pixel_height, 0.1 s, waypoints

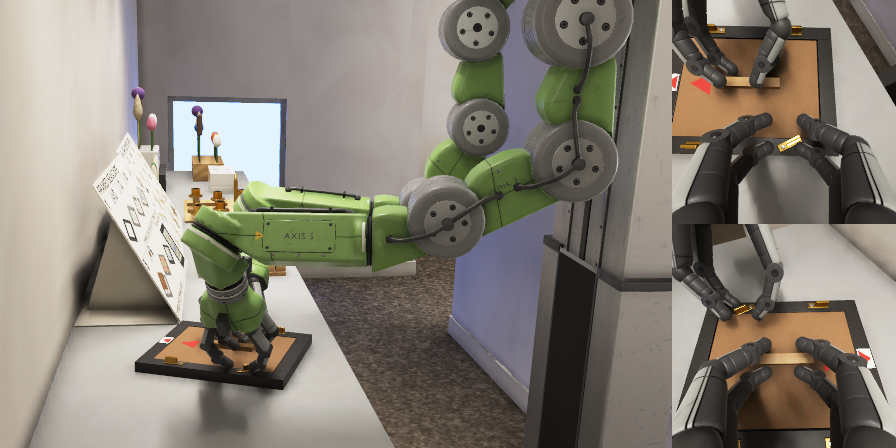R -166 468 1180, -13 74 -66, -98 0 20, 26, tips 19 -21 146, 18 21 147, -18 19 145, -18 -23 145. L -129 468 1091, 9 87 48, 98 1 -20, 26, tips 18 21 146, 18 -21 146, -18 -20 146, -18 20 146. Base. Camera 510, 1 23 97, 100 -4 0

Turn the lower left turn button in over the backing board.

R229341025501501499499t500500500i500500500m500503502r500503502 L241351039500500499499i500500500m500499501r500501501 B501500500
